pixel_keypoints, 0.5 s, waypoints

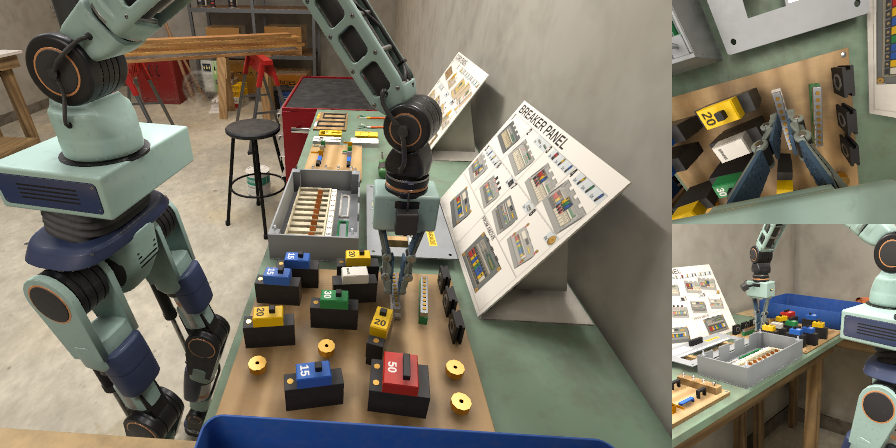R 104 100 690, -1 85 53, 100 4 -4, 11. Base. Camera 486, 1 -85 -53

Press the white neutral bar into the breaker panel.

R564454483551546484563548485
